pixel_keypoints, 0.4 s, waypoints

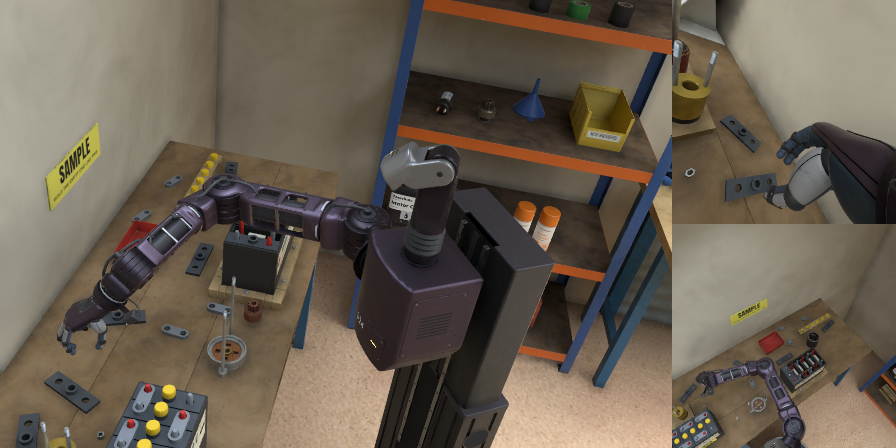R -486 237 1355, -13 79 60, -95 7 -30, 34, tips 13 16 104, 20 63 105, 5 63 105, -9 34 55, -18 33 50. Base. Camera 2011, 13 -79 -59

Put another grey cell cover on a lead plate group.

R227646548248709542218708548t500500500m500500500l501500499 B500500500
